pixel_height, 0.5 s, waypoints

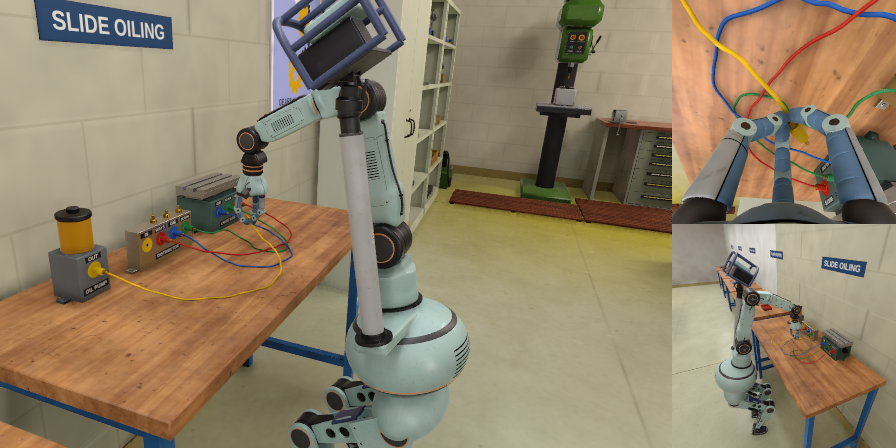R -232 468 1391, -3 100 6, -83 -6 55, 0, tips 0 -2 146, 11 8 146, -7 1 143. Base. Camera 575, 2 32 95, 100 -5 0

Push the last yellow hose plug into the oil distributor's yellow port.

R218228107500458502508t500518488i477485484m516493489 B500500500
